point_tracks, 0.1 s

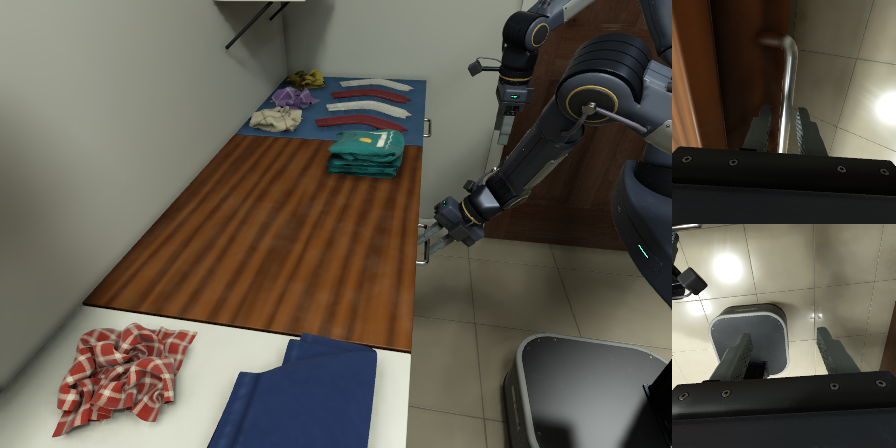R 395 -220 970, 2 79 61, 21 -60 77, 70. L 215 47 957, -61 55 57, 77 59 25, 27. Base. Camera 1349, -3 -80 -61
0: (512.4, 80.7, 0.897)
1: (502.2, 139.4, 0.936)
2: (498.1, 123.5, 1.005)
10: (466.6, 214.5, 0.888)
11: (433.1, 248.6, 0.963)
12: (419.0, 237.2, 0.951)
base: (0.000, 0.000, 0.000)

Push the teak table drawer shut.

0: (512.4, 80.7, 0.897)
1: (502.2, 139.4, 0.936)
2: (498.2, 123.5, 1.005)
10: (476.3, 208.1, 0.873)
11: (441.6, 243.2, 0.948)
12: (427.4, 231.6, 0.936)
